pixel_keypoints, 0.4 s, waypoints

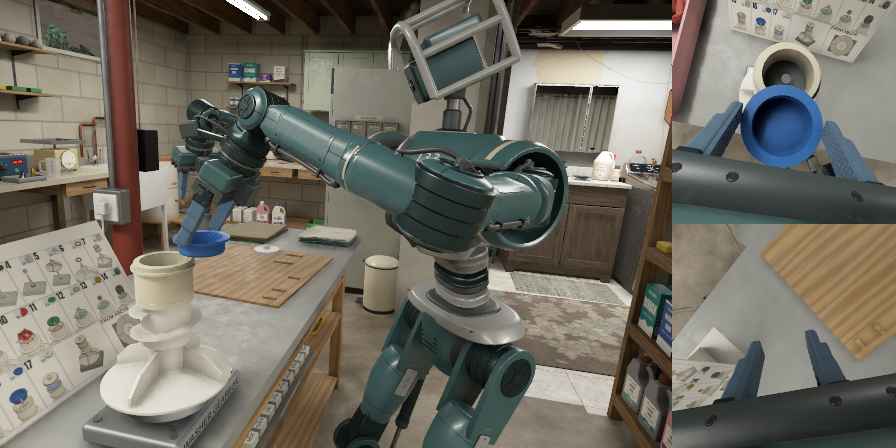R -370 -80 1110, -28 84 46, 74 -11 66, 45. L -211 10 674, -52 80 30, 22 -21 95, 84. Base. Camera 507, 5 -97 -22

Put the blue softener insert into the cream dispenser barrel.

R363388500 L382407510368497501335517515 B500500500
